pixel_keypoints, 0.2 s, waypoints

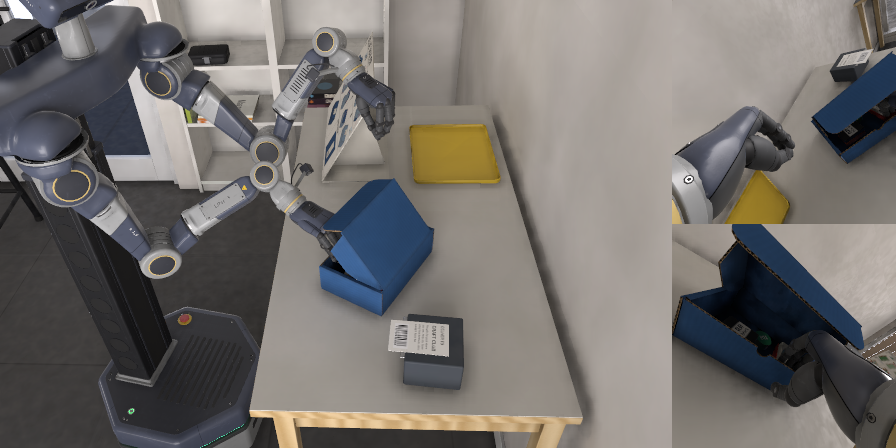R 3 62 1328, 32 83 45, 77 5 -64, 31, tips 15 24 124, 21 70 126, 4 70 125, -13 70 122, -27 73 109. L 100 -215 1348, 21 83 52, -72 -23 65, 0, tips 15 -41 124, 23 -50 125, 7 -50 125, -10 -41 61, -21 -40 55. Base. Camera 1768, -5 -76 -65

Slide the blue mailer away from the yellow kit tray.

R483473500494537498507539502t500505500i500494500m500495500r500495500l500495500 L532290500538362500544363500t500496498i499502499m500502499r500500500l500500500 B500500500
